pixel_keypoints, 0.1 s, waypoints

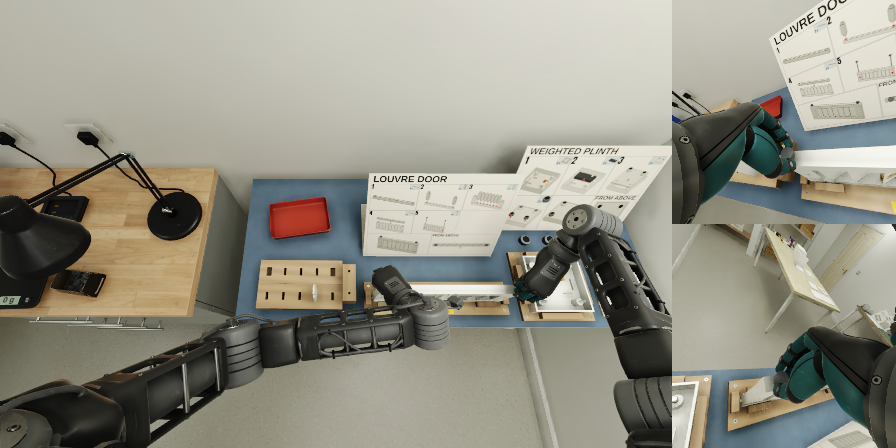R 481 164 749, 0 38 92, -57 76 -32, 15, tips 14 30 124, 24 61 125, 6 60 125, -10 43 56. L 132 163 751, 0 39 92, 47 81 -34, 15, tips 17 -31 125, 24 -62 126, 6 -60 124, -11 -43 58. Base. Head 16 67. Camera 1732, 0 -39 -92

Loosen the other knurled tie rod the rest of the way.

R718579501687588498684599504t500507498i499497499m501495498r500499501 L559578500553600501548586498t501501500i499499500m500499500r500499498 B500500500
